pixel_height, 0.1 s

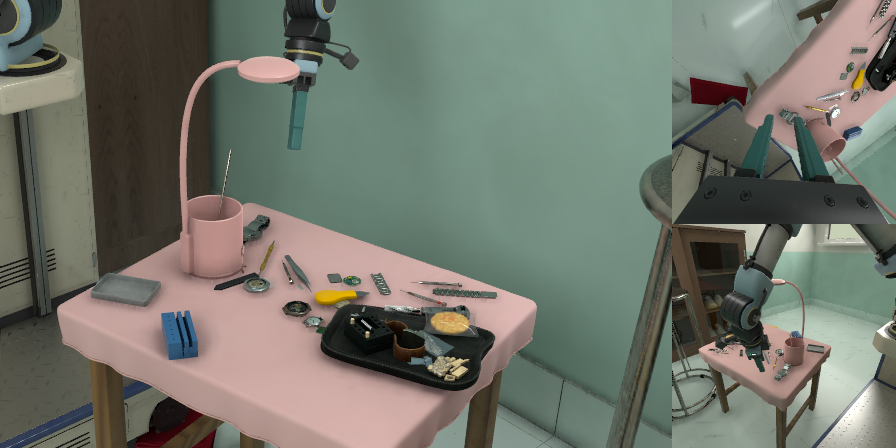R -43 694 1665, -8 91 -41, 14 -39 -91, 30. Camera 825, 2 45 89, 100 -4 0

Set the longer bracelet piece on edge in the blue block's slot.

R304147123506512476500
